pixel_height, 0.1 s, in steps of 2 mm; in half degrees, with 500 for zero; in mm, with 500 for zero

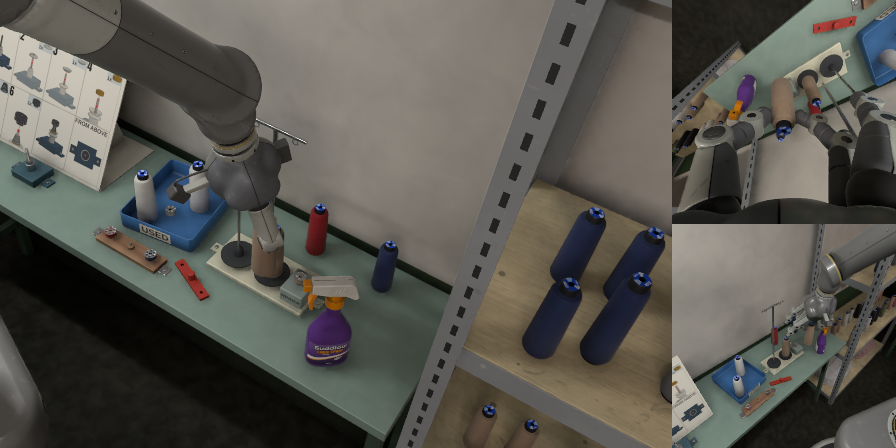R -33 713 699, 21 97 15, -40 -6 92, 28, tips 0 -27 175, 30 94 176, 0 23 177, -30 94 176. Camera 1642, 7 70 71, 99 -10 0

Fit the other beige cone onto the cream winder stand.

R235205475500496501485t500509497i500500500m500487495r500500500
